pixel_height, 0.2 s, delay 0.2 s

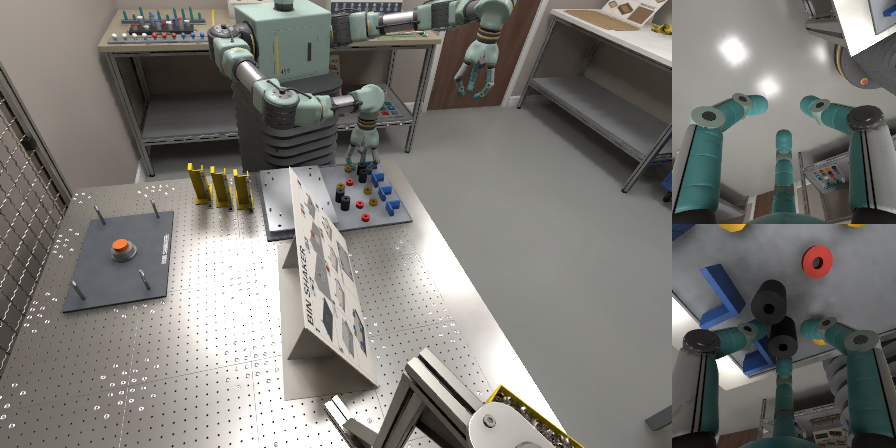R 130 724 1056, 0 100 0, -76 0 65, 38, tips 0 -27 146, 23 13 146, -23 14 146. L 443 472 1116, 0 100 0, -98 0 -22, 37, tips 0 27 146, 23 -13 147, -23 -13 146. Base. Camera 767, 4 69 72, 100 -6 0

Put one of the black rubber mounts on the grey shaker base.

R360165041500500500483t500511500i490495500m509494500 L469091295500500500501i499501500m500500500 B500500500
